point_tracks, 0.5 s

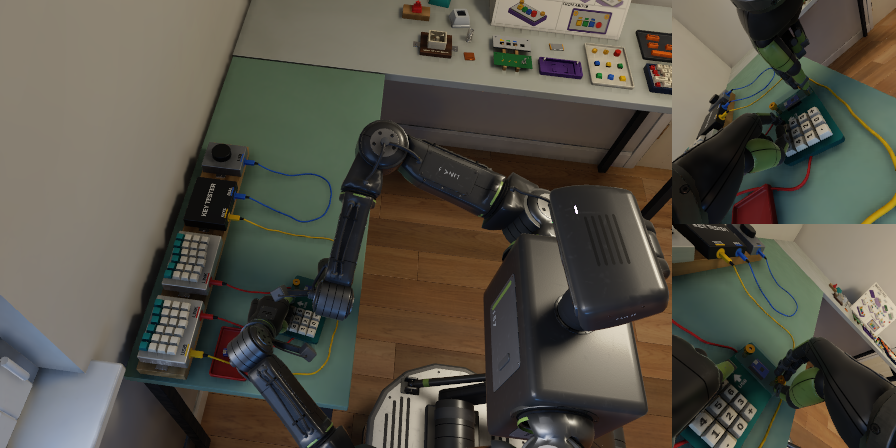R -20 147 1207, -2 51 86, 5 -86 51, 8, tips 14 36 124, 24 58 125, 6 59 126, -10 42 59, -21 41 53. L -124 223 1196, -2 46 89, -18 87 -45, 0, tips 33 -78 94, 29 -111 121, 6 -40 64, -10 -38 59, -22 -38 55. Base. Camera 1140, 4 -55 -84
0: (326.6, 265.1, 1.104)
1: (325.7, 295.3, 1.200)
2: (326.4, 283.5, 1.214)
3: (0.014, 0.036, 0.124)
4: (0.024, 0.058, 0.125)
5: (0.006, 0.059, 0.126)
6: (-0.010, 0.042, 0.059)
7: (-0.021, 0.041, 0.053)
10: (274.3, 307.5, 1.089)
11: (277.3, 329.4, 1.191)
12: (279.4, 320.7, 1.200)
13: (0.033, -0.078, 0.094)
14: (0.029, -0.111, 0.121)
15: (0.006, -0.040, 0.064)
16: (-0.010, -0.038, 0.059)
17: (-0.022, -0.038, 0.055)
base: (0.000, 0.000, 0.000)

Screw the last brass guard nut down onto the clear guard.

0: (326.6, 265.0, 1.105)
1: (325.5, 296.0, 1.200)
2: (326.4, 282.5, 1.217)
3: (0.014, 0.032, 0.124)
4: (0.024, 0.061, 0.126)
5: (0.006, 0.062, 0.126)
6: (-0.009, 0.042, 0.059)
10: (276.8, 307.9, 1.105)
11: (278.7, 332.8, 1.203)
12: (280.8, 324.3, 1.213)
13: (0.033, -0.079, 0.094)
14: (0.027, -0.098, 0.125)
17: (-0.022, -0.038, 0.054)
base: (0.000, 0.000, 0.001)
